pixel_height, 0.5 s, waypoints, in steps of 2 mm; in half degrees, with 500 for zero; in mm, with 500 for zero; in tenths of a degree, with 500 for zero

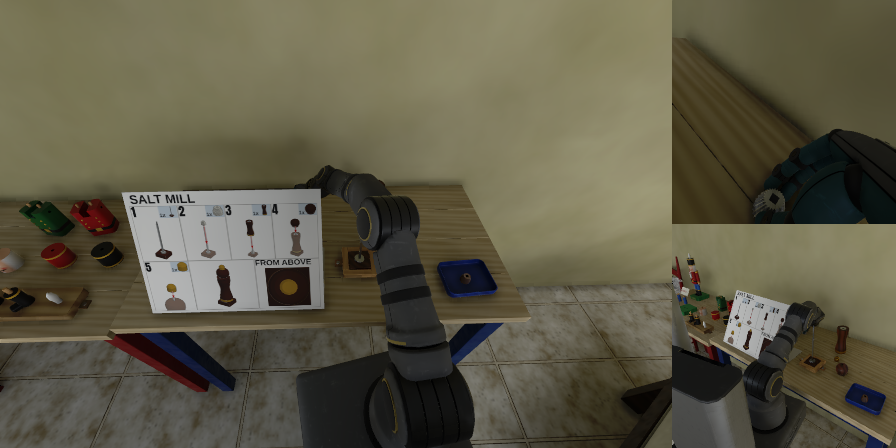R -134 628 644, -38 91 -15, -36 0 93, 17, tips 13 23 104, 21 50 106, 5 53 105. Base. Camera 1446, 0 74 67, 100 0 0

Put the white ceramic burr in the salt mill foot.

R293195433500502500485t501513497i498493498m500496499 B501499500
